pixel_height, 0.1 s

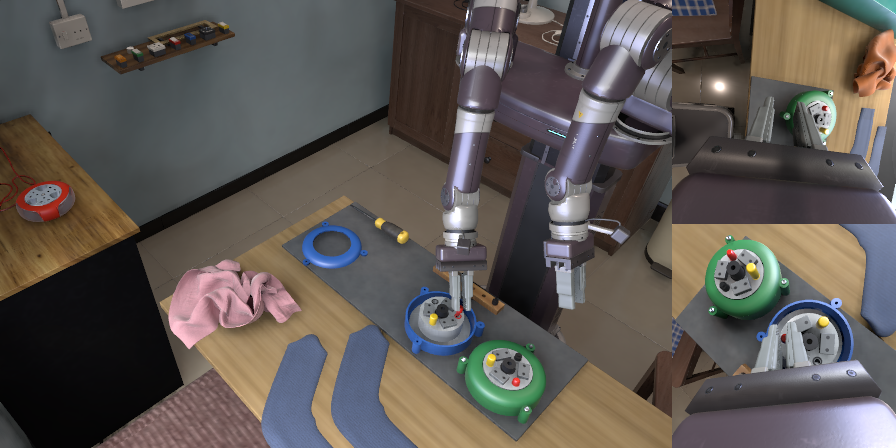R 259 880 736, 3 80 -60, -100 1 -4, 12. L 451 808 687, 11 85 -51, -75 -26 -61, 29. Base. Camera 976, 0 67 75, 100 0 0

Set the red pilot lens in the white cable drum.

R460304092500500500495 L571298168 B500500500
